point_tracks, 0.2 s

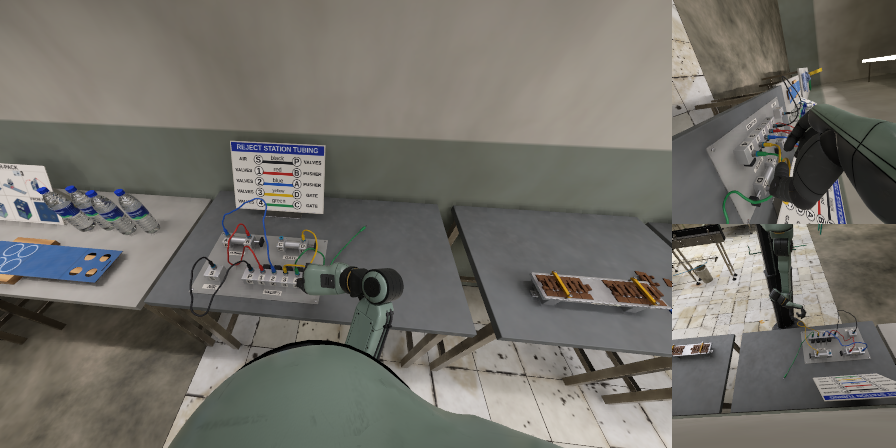R -53 163 690, -13 4 99, -99 3 -14, 11, tips 22 35 129, 23 78 130, 8 53 89, -13 49 80. Base. Head -15 48. Camera 812, 0 -67 -74
0: (320.6, 285.3, 0.571)
1: (322.9, 275.6, 0.692)
2: (312.8, 276.3, 0.687)
3: (0.022, 0.035, 0.129)
4: (0.023, 0.078, 0.130)
5: (0.008, 0.053, 0.089)
6: (-0.013, 0.049, 0.080)
base: (0.000, 0.000, 0.000)
head: (-0.258, 0.836)

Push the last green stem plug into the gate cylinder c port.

0: (336.7, 281.8, 0.578)
1: (338.5, 277.9, 0.697)
2: (328.6, 276.4, 0.695)
4: (0.024, 0.078, 0.130)
5: (0.008, 0.053, 0.090)
6: (-0.013, 0.048, 0.080)
